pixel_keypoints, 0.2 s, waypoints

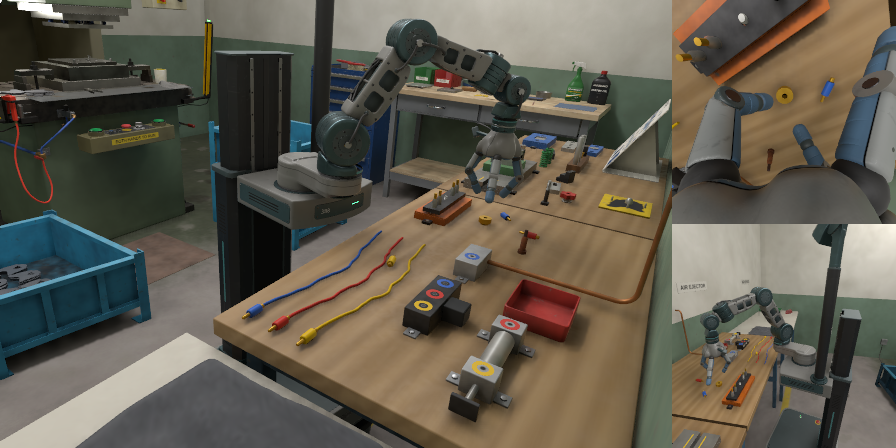R 413 -91 1278, -6 92 40, 94 19 -28, 45, tips 0 -33 157, 124 0 138, 0 32 157, -124 0 138. Base. Camera 492, 5 -92 -39

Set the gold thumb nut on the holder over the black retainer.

R660388504638451504666457503t500500500i500500501m500500500r500500499 B500500500
